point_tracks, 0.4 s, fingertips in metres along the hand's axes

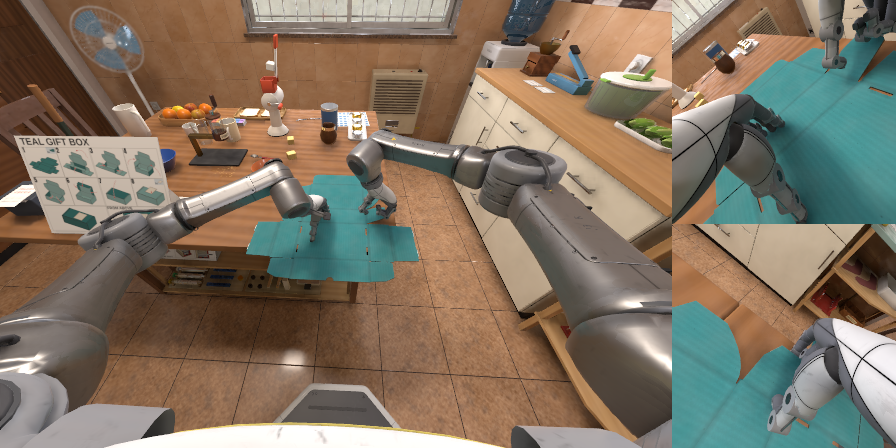R 131 -32 771, -24 65 72, 97 17 17, 28, tips 15 20 122, 16 82 124, 7 47 80, -11 44 71. L -53 1 752, 5 66 75, -25 73 -63, 104, tips 9 11 133, 25 -113 135, 7 -116 135, -11 -113 131. Base. Head 2 47. Camera 571, 0 -68 -74
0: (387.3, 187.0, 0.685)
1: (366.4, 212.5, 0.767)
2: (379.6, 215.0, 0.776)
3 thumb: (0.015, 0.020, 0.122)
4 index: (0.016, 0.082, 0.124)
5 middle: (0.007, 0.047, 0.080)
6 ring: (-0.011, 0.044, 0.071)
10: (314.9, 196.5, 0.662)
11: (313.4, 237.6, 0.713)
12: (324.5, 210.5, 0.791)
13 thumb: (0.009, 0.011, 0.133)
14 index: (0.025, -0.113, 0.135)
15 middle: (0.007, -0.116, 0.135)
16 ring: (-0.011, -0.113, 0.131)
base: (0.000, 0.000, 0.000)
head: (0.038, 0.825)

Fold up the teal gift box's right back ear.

0: (373.3, 178.4, 0.666)
1: (353.5, 205.5, 0.748)
2: (367.0, 208.1, 0.756)
4 index: (0.016, 0.081, 0.123)
10: (315.0, 198.7, 0.671)
11: (313.7, 238.5, 0.721)
12: (323.9, 214.2, 0.795)
13 thumb: (0.010, 0.005, 0.135)
14 index: (0.025, -0.112, 0.135)
15 middle: (0.007, -0.106, 0.138)
